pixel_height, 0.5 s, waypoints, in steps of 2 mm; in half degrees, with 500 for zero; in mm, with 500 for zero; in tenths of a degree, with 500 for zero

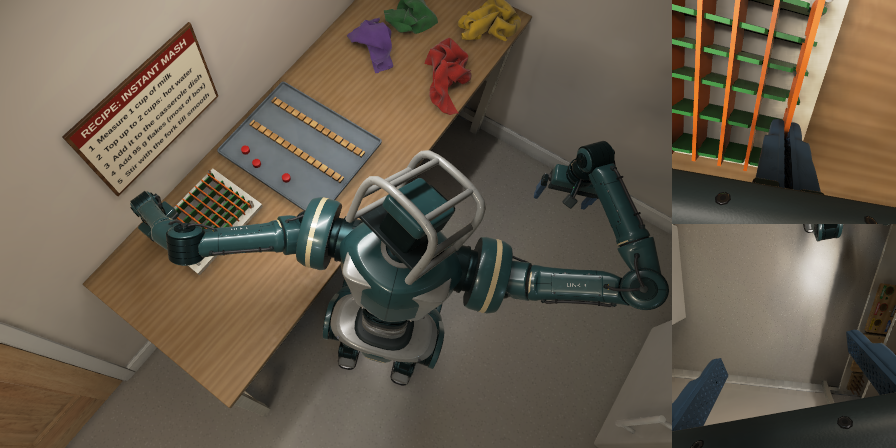R 547 1218 601, 0 100 0, -96 0 27, 110. L -573 1485 630, 1 100 0, -61 0 -79, 3. Base. Camera 2379, -3 91 40, 100 3 0

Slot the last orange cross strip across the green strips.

R560198580 L170234439500500500497 B500500500
